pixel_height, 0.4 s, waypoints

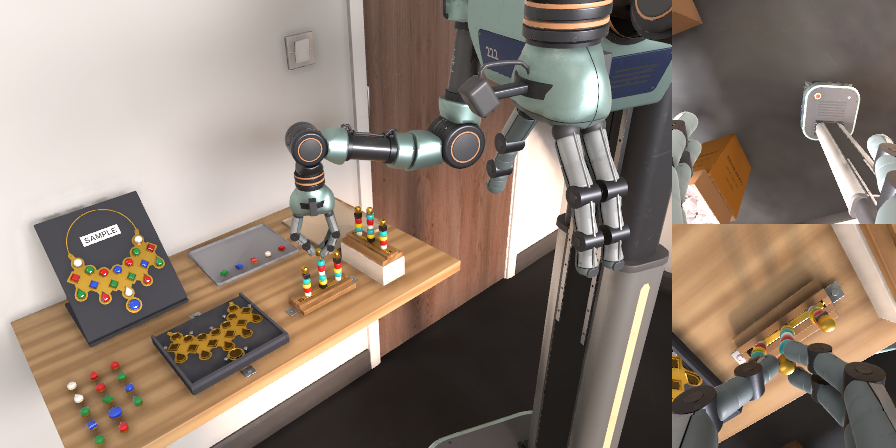R -86 616 988, 0 100 0, 99 0 10, 4, tips 0 -12 145, 12 8 147, -12 10 147. L 163 244 427, 0 100 0, -29 0 96, 126, tips 0 75 145, 12 -74 147, -12 -74 147. Base. Camera 739, -4 49 87, 100 8 0

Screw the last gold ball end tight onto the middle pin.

R318248120500500500496t500505498i500497498m500494498 L541211495500500500500 B500500500
